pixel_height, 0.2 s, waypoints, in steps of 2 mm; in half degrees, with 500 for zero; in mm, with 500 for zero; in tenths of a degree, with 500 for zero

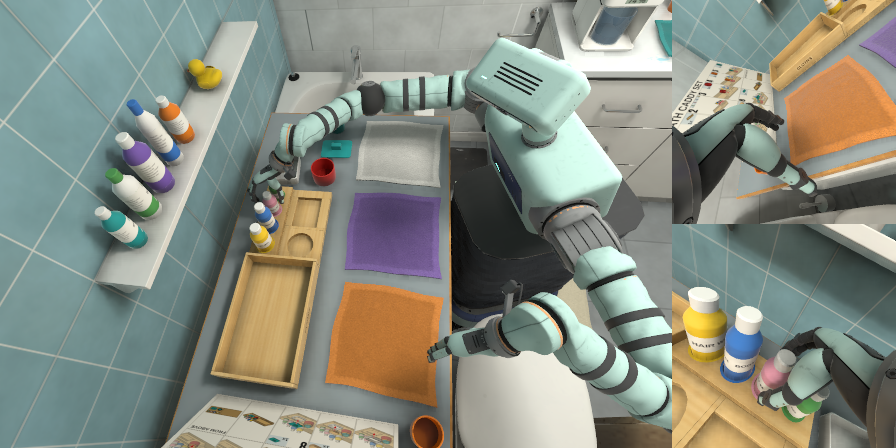R -283 809 549, -4 93 -36, -100 0 9, 60, tips 13 3 104, 18 75 105, 3 76 105. L 152 750 130, 0 100 0, 98 0 18, 81, tips 13 10 103, 18 -89 104, 3 -89 105. Base. Camera 1693, -10 86 49, 99 11 0

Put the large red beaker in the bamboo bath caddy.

R266195450499500500519t500489500i499510500m500512500 L456348471500500500500 B501500501
